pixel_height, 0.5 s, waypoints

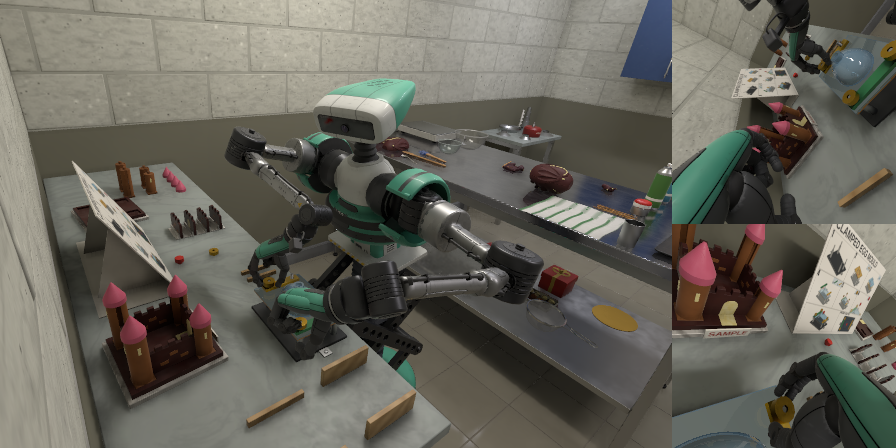R -126 571 797, -1 100 1, -98 -1 18, 30, tips 13 26 123, 24 69 125, 6 72 126, -10 43 56, -22 42 50. L -47 471 488, -40 91 -13, 62 16 -77, 16, tips 17 -26 107, 17 -69 108, 6 -44 74, -10 -40 66, -21 -39 60. Base. Camera 658, 3 45 89, 100 -7 0

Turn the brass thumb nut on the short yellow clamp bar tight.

R269281087501434499506t501496501i500503500m500502500r500497508l501498508 L288342187500500500499t500501500i500500500m500500500r500500500l500500499 B500500500
